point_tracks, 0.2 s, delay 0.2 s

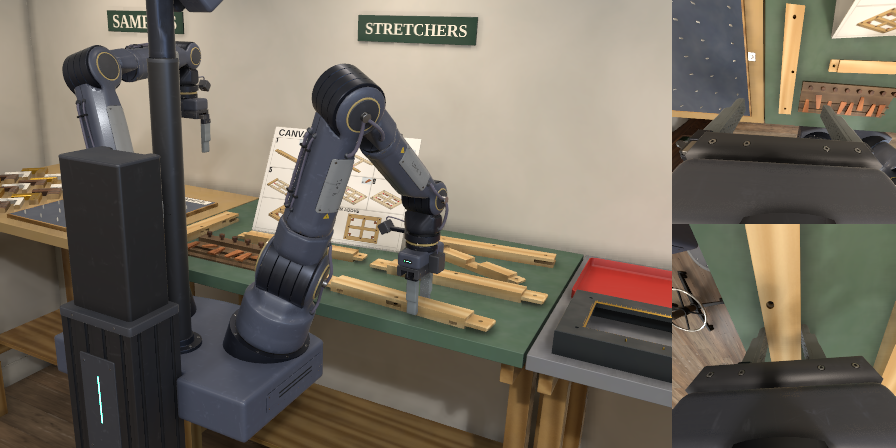R 166 160 1330, -1 96 29, 56 -24 79, 45. L -383 -203 1701, -2 95 30, 87 16 -46, 110. Base. Camera 560, 2 -95 -30
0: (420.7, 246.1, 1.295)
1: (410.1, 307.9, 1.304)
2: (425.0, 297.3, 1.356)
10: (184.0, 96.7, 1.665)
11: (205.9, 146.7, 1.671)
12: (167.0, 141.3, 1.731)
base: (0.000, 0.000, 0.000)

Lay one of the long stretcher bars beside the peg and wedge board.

0: (421.0, 238.6, 1.290)
1: (411.6, 299.9, 1.304)
2: (424.2, 291.1, 1.347)
10: (183.9, 96.8, 1.665)
11: (205.9, 146.7, 1.671)
12: (167.0, 141.3, 1.731)
